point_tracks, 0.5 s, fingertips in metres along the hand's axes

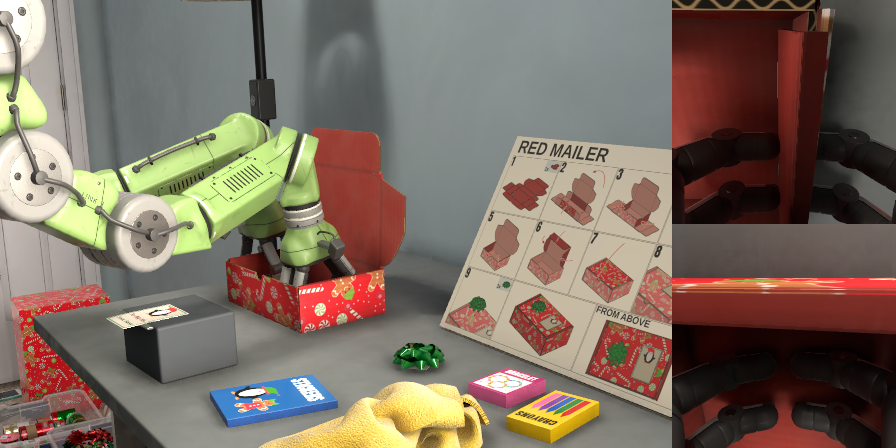R -19 137 1438, 18 93 31, -80 32 -50, 8, tips 18 -12 131, 18 12 130, -18 12 131, -18 -12 130. L -101 101 1567, 19 94 28, -54 -14 83, 10, tips 19 16 125, 18 -10 124, -18 -9 124, -18 16 126. Base. Camera 1169, -5 -98 -19
0: (307.9, 239.4, 1.401)
1: (329.6, 307.6, 1.445)
2: (315.3, 314.1, 1.431)
3 thumb: (0.018, -0.012, 0.131)
4 index: (0.018, 0.012, 0.130)
5 middle: (-0.018, 0.012, 0.131)
6 ring: (-0.018, -0.012, 0.130)
10: (260.8, 216.0, 1.533)
11: (271.4, 280.9, 1.579)
12: (279.8, 284.3, 1.555)
13 thumb: (0.019, 0.016, 0.125)
14 index: (0.018, -0.010, 0.124)
15 middle: (-0.018, -0.009, 0.124)
16 ring: (-0.018, 0.016, 0.126)
base: (0.000, 0.000, 0.000)

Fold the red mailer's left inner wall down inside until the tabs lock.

0: (307.0, 248.5, 1.401)
1: (334.2, 313.7, 1.451)
2: (307.3, 325.8, 1.426)
4 index: (0.018, 0.036, 0.140)
6 ring: (-0.018, -0.011, 0.130)
10: (245.6, 218.6, 1.511)
11: (278.8, 272.6, 1.570)
12: (283.7, 275.4, 1.553)
13 thumb: (0.019, 0.014, 0.125)
15 middle: (-0.018, -0.012, 0.125)
16 ring: (-0.018, 0.012, 0.124)
